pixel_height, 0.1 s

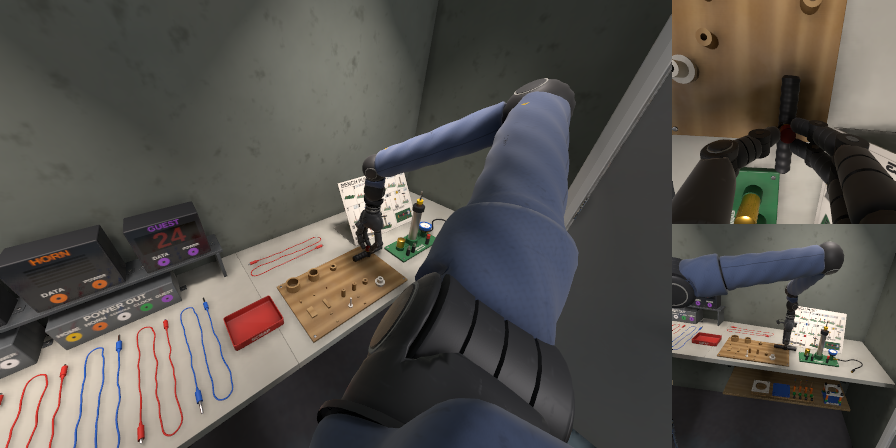R 141 647 804, 0 100 1, -59 -1 81, 12, tips 0 -16 178, 15 18 179, -15 18 179. Base. Head -57 33. Camera 700, 0 55 83, 100 0 0

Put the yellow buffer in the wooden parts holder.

R368245053500500500488t500504497i500497499m500496498 B500500500
